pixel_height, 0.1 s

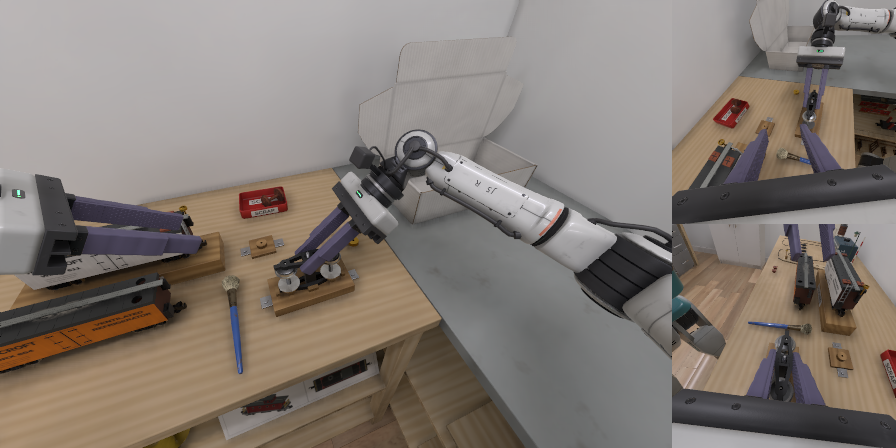R -54 361 308, -70 65 -28, -37 1 93, 27. L -223 256 269, 55 64 53, 70 -1 -72, 56. Base. Camera 452, 0 67 75, 100 0 0

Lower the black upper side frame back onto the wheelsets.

R305259091500500500519 L179231197 B500500500
